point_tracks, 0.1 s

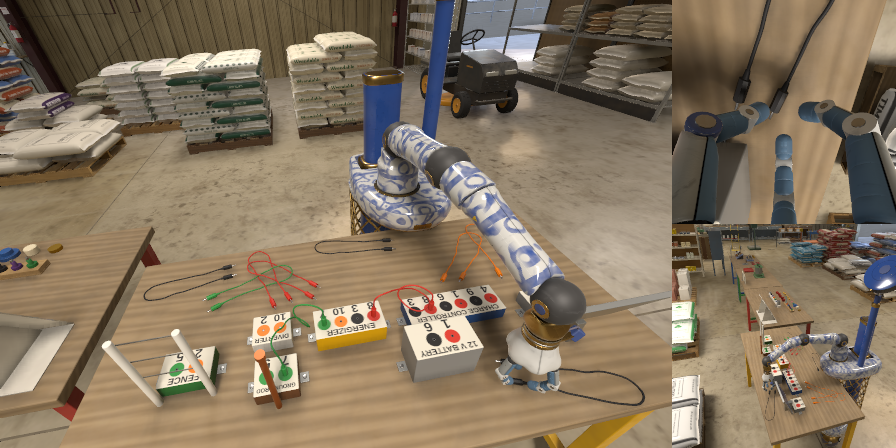R 392 323 642, 13 79 60, -28 61 -74, 32, tips 0 -24 147, 21 12 147, -21 12 147. Base. Camera 714, -6 -80 -60
0: (534.1, 344.0, 0.570)
1: (516.9, 362.8, 0.661)
2: (521.0, 387.0, 0.623)
3: (0.000, -0.024, 0.147)
4: (0.021, 0.012, 0.147)
5: (-0.021, 0.012, 0.147)
base: (0.000, 0.000, 0.000)

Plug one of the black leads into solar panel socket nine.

0: (534.5, 344.6, 0.572)
1: (516.7, 363.3, 0.664)
2: (521.1, 387.7, 0.625)
3: (0.000, -0.024, 0.146)
4: (0.020, 0.012, 0.146)
5: (-0.021, 0.012, 0.146)
